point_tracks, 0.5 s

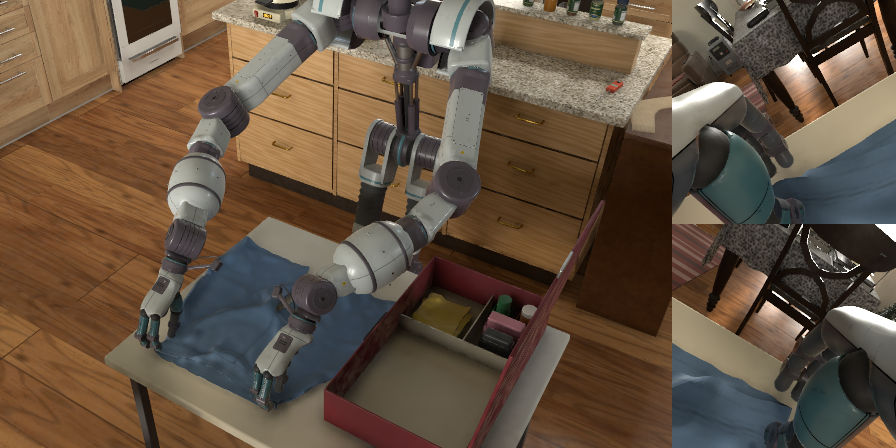R -425 280 1811, -7 86 50, -52 39 -76, 34, tips 21 31 153, 30 86 154, 6 86 155. L -147 386 1677, -9 86 51, 51 -40 76, 35, tips 21 -30 153, 30 -86 155, 6 -85 154. Base. Camera 1360, 1 -80 -60
0: (160.1, 296.8, 1.751)
1: (170.2, 330.8, 1.832)
2: (154.8, 342.1, 1.791)
3: (0.021, 0.031, 0.153)
4: (0.030, 0.086, 0.154)
5: (0.006, 0.086, 0.155)
10: (273.5, 351.6, 1.616)
11: (277.6, 385.1, 1.698)
12: (263.7, 398.8, 1.657)
13: (0.021, -0.030, 0.153)
14: (0.030, -0.086, 0.155)
15: (0.006, -0.085, 0.154)
base: (0.000, 0.000, 0.000)

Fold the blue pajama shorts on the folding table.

0: (156.5, 273.1, 1.716)
1: (166.7, 307.8, 1.799)
2: (152.5, 319.7, 1.757)
5: (0.006, 0.086, 0.154)
10: (272.6, 324.0, 1.577)
11: (278.1, 359.8, 1.658)
12: (263.2, 373.2, 1.617)
13: (0.021, -0.031, 0.153)
14: (0.030, -0.086, 0.154)
15: (0.006, -0.086, 0.155)
